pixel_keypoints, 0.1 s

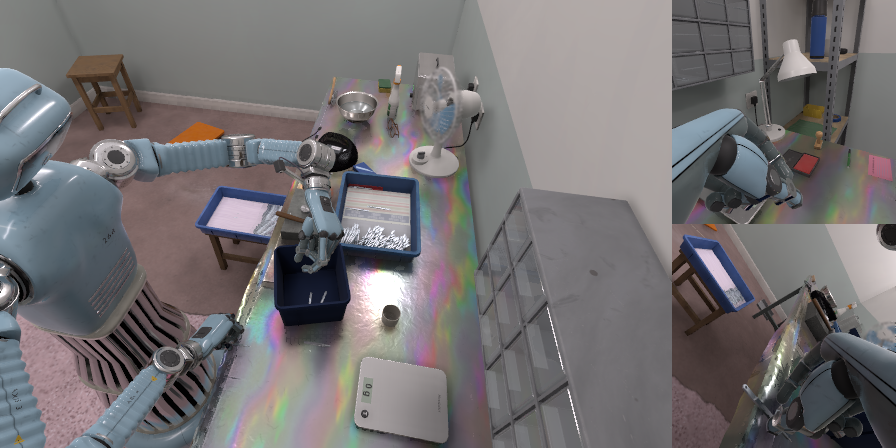R -281 310 972, 31 69 66, 19 -72 67, 2, tips 16 70 126, 16 109 127, 7 70 79, -9 63 71, -21 60 63. L -72 82 802, -53 77 35, -52 -62 58, 0, tips 18 -73 128, 17 -105 128, 6 -69 81, -9 -63 72, -20 -61 62. Camera 953, 3 -67 -74

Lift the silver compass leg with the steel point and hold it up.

R366635498391673502392665496t500501500i500498500m500499502r500500501l501500500 L495491500t499499500i500502499m500500501r500500499l501500500
